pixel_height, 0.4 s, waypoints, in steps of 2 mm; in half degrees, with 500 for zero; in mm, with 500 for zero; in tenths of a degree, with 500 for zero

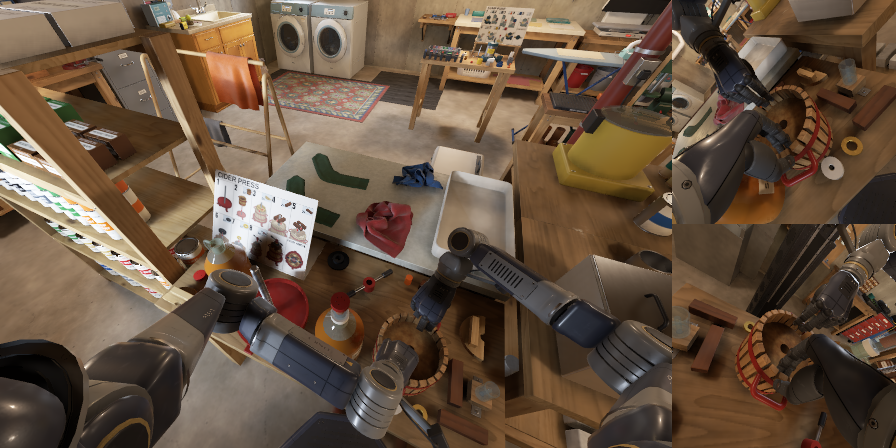R 237 661 259, -1 100 0, -64 -1 -77, 7, tips 15 35 124, 22 57 126, 7 57 125, -10 42 56, -22 42 51. L 138 662 139, 0 100 0, -63 0 -77, 7, tips 15 -34 124, 23 -56 125, 6 -56 125, -10 -43 56, -22 -42 51. Base. Camera 1571, 0 74 68, 100 0 0

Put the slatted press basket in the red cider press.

R453297535500523499493t503531486i499483494m499487493r500501500l501500500 L404346535500523500493t503471487i498514494m499513493r500500500l501501501 B500500500
